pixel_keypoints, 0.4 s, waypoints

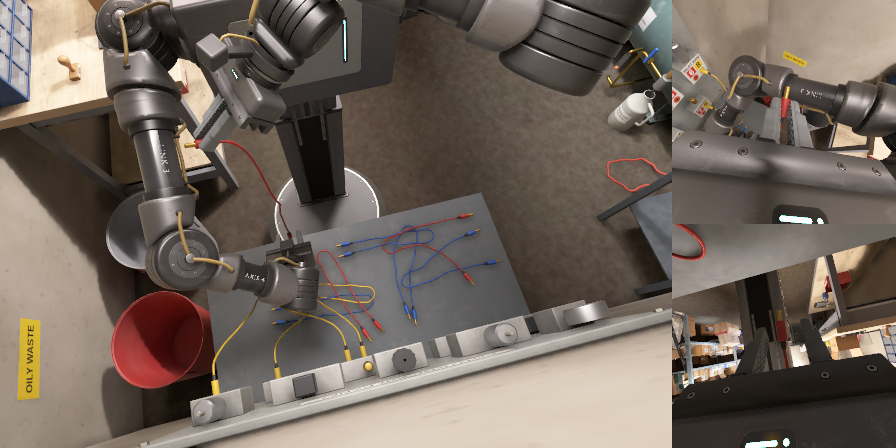R -124 35 1027, -15 -51 85, -97 23 -4, 42. L -177 -119 537, -67 56 49, -47 -83 31, 10. Base. Camera 1078, -4 -33 -94

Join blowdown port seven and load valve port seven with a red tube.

R455559500456518499449520501 L420272500368361497373378503 B500500500
